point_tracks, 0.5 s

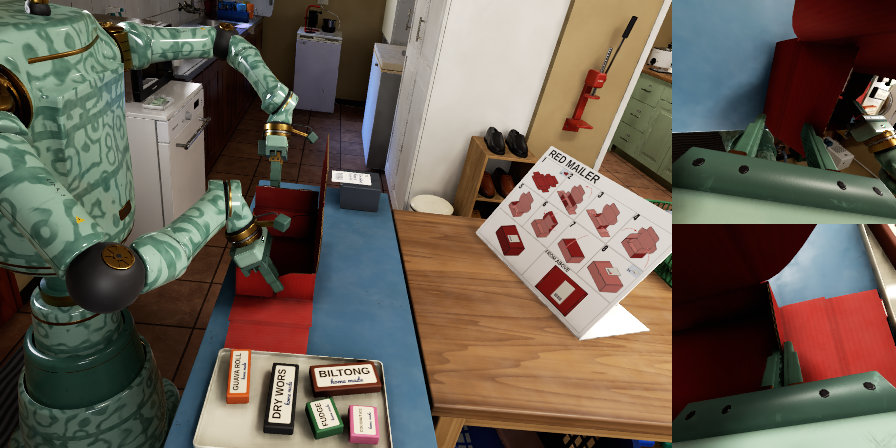R -120 123 945, 41 79 45, 2 49 -87, 3. L -148 -87 1128, -6 100 3, 7 4 -100, 50. Base. Camera 628, 12 -86 -50
0: (247.3, 237.4, 0.890)
1: (276.7, 279.9, 0.955)
2: (275.7, 286.5, 0.935)
10: (276.8, 138.0, 1.124)
11: (273.3, 186.8, 1.093)
12: (275.1, 188.0, 1.162)
base: (0.000, 0.000, 0.000)

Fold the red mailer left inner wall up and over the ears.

0: (248.0, 239.6, 0.894)
1: (276.4, 283.0, 0.956)
2: (275.5, 288.8, 0.938)
10: (274.8, 157.6, 1.118)
11: (271.1, 206.8, 1.079)
12: (273.0, 207.6, 1.157)
